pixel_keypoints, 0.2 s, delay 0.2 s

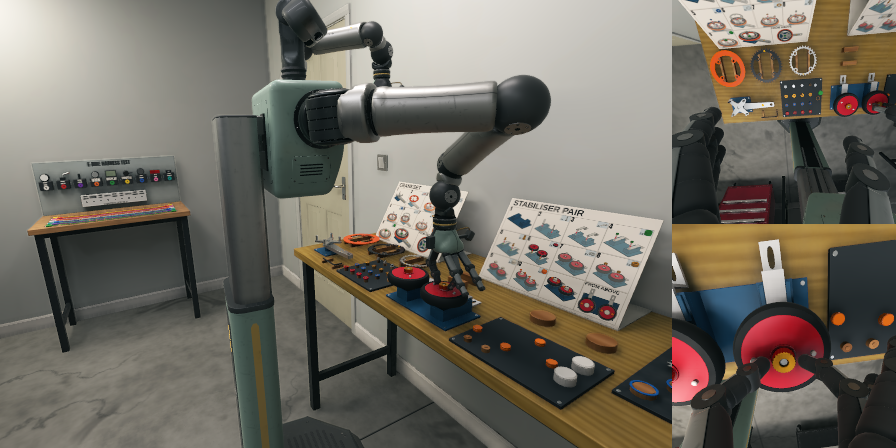R 290 154 970, 5 98 20, 46 15 -88, 30, tips 0 -24 144, 23 103 129, 0 23 147, -23 94 136. L 165 -366 1303, 3 97 24, 36 22 -91, 126, tips 0 76 145, 23 -74 147, 0 -74 147, -23 -74 147. Base. Camera 495, -3 -97 -24

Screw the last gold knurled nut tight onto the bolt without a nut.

R606521497601585482612585519t500504501i500500500m500494500r500508493 L544295500554346500535349500 B500500500
